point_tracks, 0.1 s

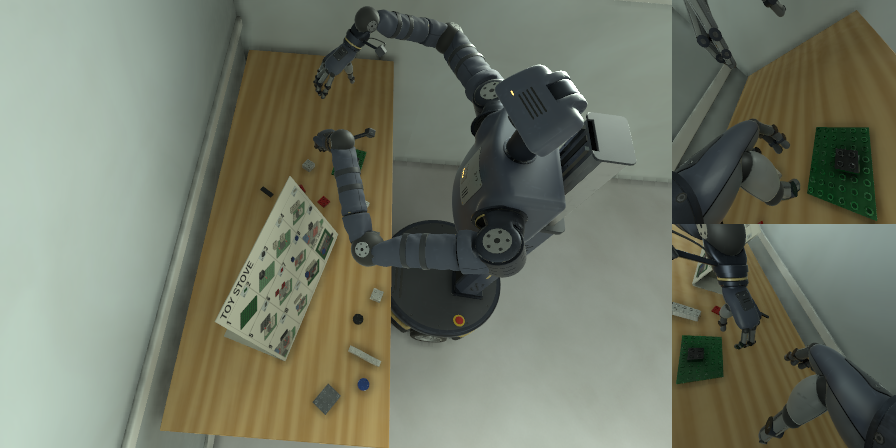R 5 -446 1308, -4 44 90, -83 48 -27, 96, tips 15 -12 123, 21 106 124, 4 106 125, -13 107 122, -28 104 102. L -16 -238 1350, -3 44 90, 38 84 -39, 47, tips 15 -16 124, 24 -77 125, 7 -78 125, -10 -41 65, -22 -39 59. Base. Camera 1186, 4 -43 -90
0: (338.0, 56.6, 1.200)
1: (351.0, 79.5, 1.324)
2: (321.5, 93.4, 1.293)
3: (0.015, -0.012, 0.123)
4: (0.021, 0.106, 0.124)
5: (0.004, 0.106, 0.125)
6: (-0.013, 0.107, 0.122)
7: (-0.028, 0.104, 0.102)
10: (330.9, 129.3, 1.242)
11: (334.0, 160.0, 1.337)
12: (326.5, 144.8, 1.363)
13: (0.015, -0.016, 0.124)
14: (0.024, -0.077, 0.125)
15: (0.007, -0.078, 0.125)
16: (-0.010, -0.041, 0.065)
17: (-0.022, -0.039, 0.059)
base: (0.000, 0.000, 0.000)

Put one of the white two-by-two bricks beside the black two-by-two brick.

0: (338.1, 56.6, 1.200)
1: (351.1, 79.5, 1.324)
2: (321.5, 93.4, 1.293)
10: (316.7, 130.9, 1.245)
11: (322.9, 160.3, 1.342)
12: (310.9, 147.4, 1.363)
13: (0.015, -0.015, 0.124)
16: (-0.010, -0.040, 0.066)
17: (-0.021, -0.039, 0.059)
